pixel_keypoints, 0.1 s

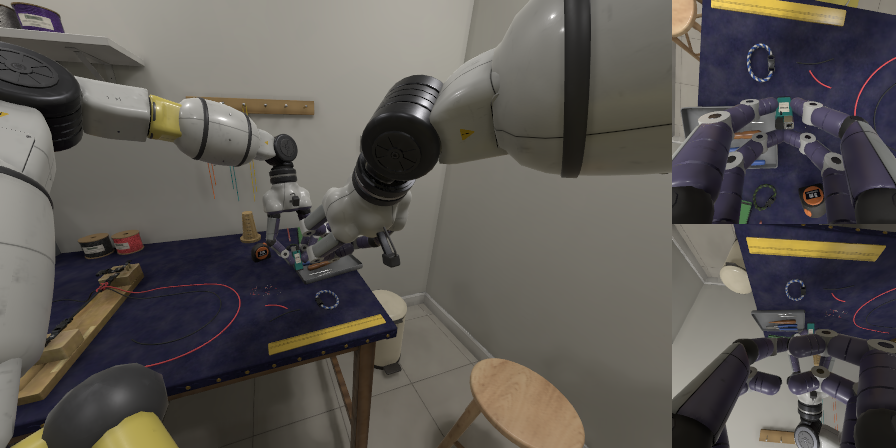R 24 47 555, -17 45 88, -93 21 -29, 0, tips 0 0 235, 29 18 173, -29 18 173, -29 -18 173. L -134 105 764, 12 98 14, -90 17 -40, 18, tips 30 22 233, 29 -22 233, -29 -10 229, -29 10 229. Camera 485, 0 -93 -36

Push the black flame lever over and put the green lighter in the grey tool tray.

R513506573504527568496530568i500501501m500500500r500500500 L464495487468552471474549464t500476489i500535484m500522489r500477489
